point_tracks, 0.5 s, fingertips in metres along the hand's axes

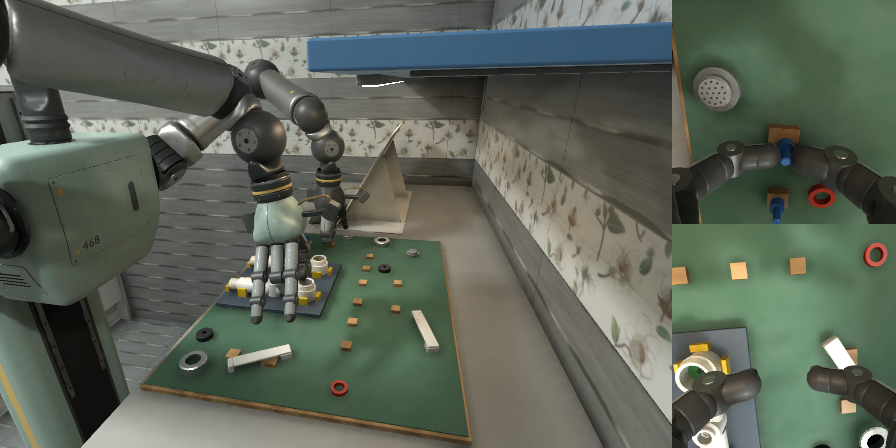R -59 99 566, 21 94 26, -21 30 -93, 29, tips 0 -24 129, 23 99 132, 0 22 131, -23 103 129. L -14 41 900, 2 93 38, -20 37 -91, 6, tips 0 13 129, 23 -92 138, 0 -11 131, -23 -90 139. Base. Camera 397, -2 -93 -37
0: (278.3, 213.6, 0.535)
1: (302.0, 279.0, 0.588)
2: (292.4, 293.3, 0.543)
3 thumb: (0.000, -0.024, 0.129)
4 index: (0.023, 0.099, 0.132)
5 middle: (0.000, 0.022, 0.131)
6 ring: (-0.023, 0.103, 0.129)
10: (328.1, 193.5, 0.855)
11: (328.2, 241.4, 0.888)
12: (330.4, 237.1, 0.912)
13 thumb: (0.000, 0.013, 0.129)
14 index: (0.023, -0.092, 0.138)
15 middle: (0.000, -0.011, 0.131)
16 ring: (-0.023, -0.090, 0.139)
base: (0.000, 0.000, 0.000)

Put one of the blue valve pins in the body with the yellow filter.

0: (278.1, 213.6, 0.534)
1: (301.8, 279.0, 0.588)
2: (292.3, 293.3, 0.543)
4 index: (0.023, 0.103, 0.128)
5 middle: (0.000, 0.023, 0.131)
6 ring: (-0.023, 0.102, 0.129)
10: (309.9, 187.0, 0.780)
11: (311.2, 239.1, 0.816)
12: (313.4, 235.5, 0.834)
13 thumb: (0.000, 0.009, 0.127)
15 middle: (0.000, -0.005, 0.128)
16 ring: (-0.023, -0.083, 0.142)
